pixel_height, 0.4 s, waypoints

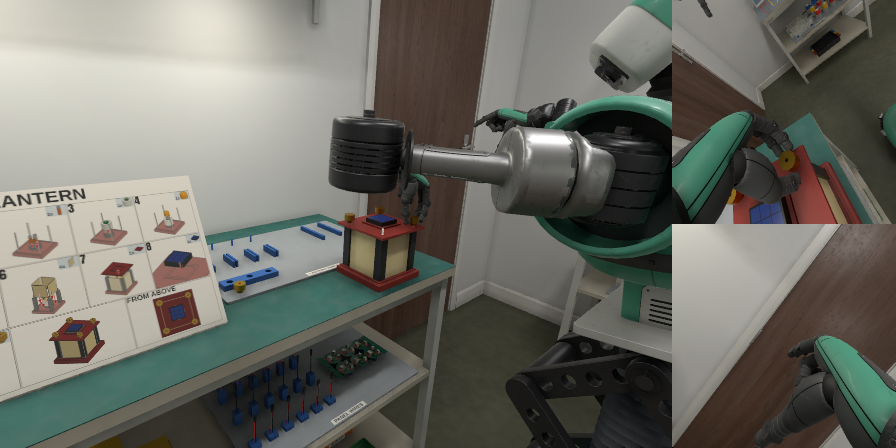R 480 87 1232, -40 76 51, -47 -65 60, 72, tips 16 -12 123, 15 106 123, 6 44 74, -10 40 66, -21 39 59. L 196 259 890, 0 100 -1, -74 0 -68, 28, tips 16 -25 124, 24 -69 126, 6 -68 125, -10 -41 57, -22 -40 52. Base. Camera 416, 1 30 95, 100 -4 0

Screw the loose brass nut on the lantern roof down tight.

R486136330499500500499t500501500m500500500l500500500 L413216157501416500501t499500500i500500500m500500500r500499506l501501503 B500500500
